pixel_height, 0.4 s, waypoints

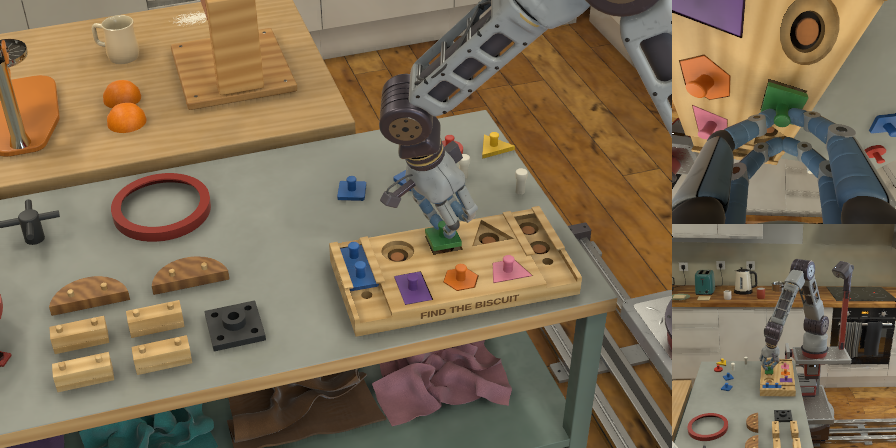R 133 1048 1317, 29 94 18, -54 0 84, 9, tips 18 -14 146, 18 11 146, -18 4 144, -18 -7 144. Base. Camera 1126, -3 62 78, 100 5 0

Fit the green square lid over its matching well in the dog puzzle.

R450222068500501500491t500512495i500482492m500489495r500511495
